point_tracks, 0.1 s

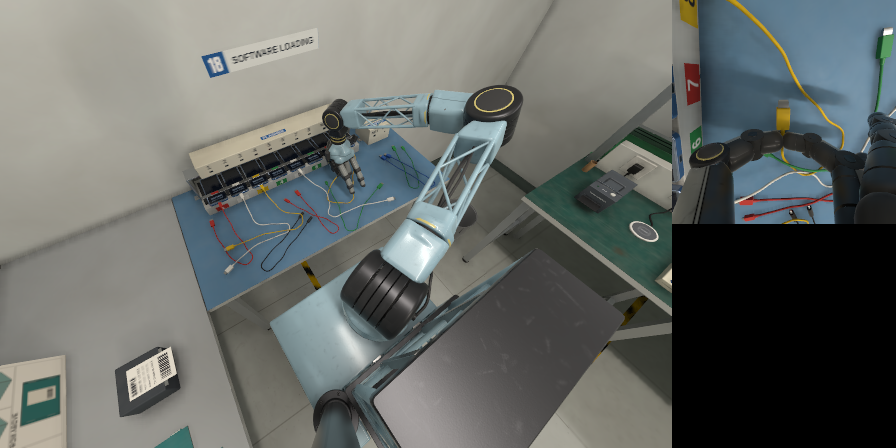R 18 -218 1062, 5 58 82, 65 60 -47, 0, tips 0 -13 158, 30 112 167, 0 7 161, -30 111 167. Base. Camera 1631, 0 -53 -85
0: (337.9, 151.3, 0.964)
1: (337.5, 172.5, 1.067)
2: (340.5, 174.8, 1.057)
3: (0.000, -0.013, 0.158)
4: (0.030, 0.112, 0.167)
5: (0.000, 0.007, 0.161)
6: (-0.030, 0.111, 0.167)
base: (0.000, 0.000, 0.000)

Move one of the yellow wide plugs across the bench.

0: (341.6, 153.3, 0.958)
1: (340.8, 174.4, 1.061)
2: (343.7, 176.8, 1.051)
3: (0.000, -0.005, 0.154)
4: (0.030, 0.110, 0.168)
5: (0.000, -0.006, 0.153)
6: (-0.030, 0.109, 0.169)
